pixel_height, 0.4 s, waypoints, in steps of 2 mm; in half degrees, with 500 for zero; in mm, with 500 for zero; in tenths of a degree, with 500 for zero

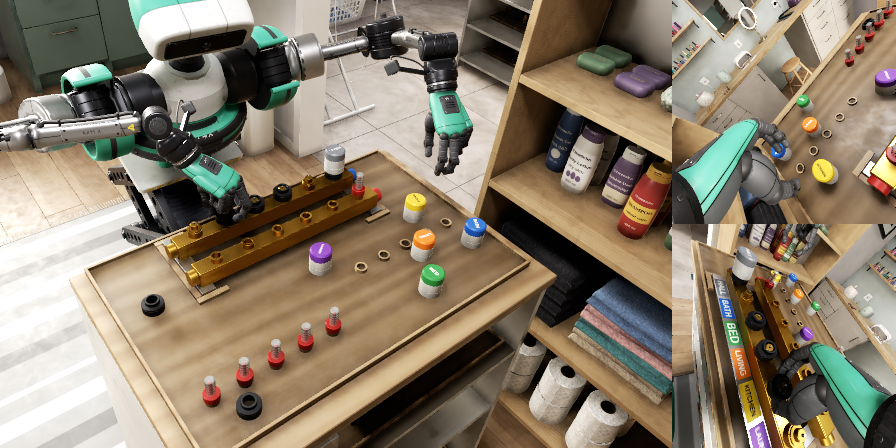R -172 764 893, 0 100 1, 99 0 -16, 33, tips 14 24 124, 23 71 125, 6 73 125, -10 42 56, -22 42 51. L 246 684 990, -1 100 0, -30 0 95, 47, tips 15 -16 124, 24 -78 125, 6 -78 125, -10 -40 66, -21 -39 59. Base. Camera 1707, 4 66 75, 100 -6 0

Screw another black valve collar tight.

R225209472500598500485t503513497i499494499m500492498r500500500l500500500 L435159511500500500501t500500500i500500500m500499500r500500500l500500500
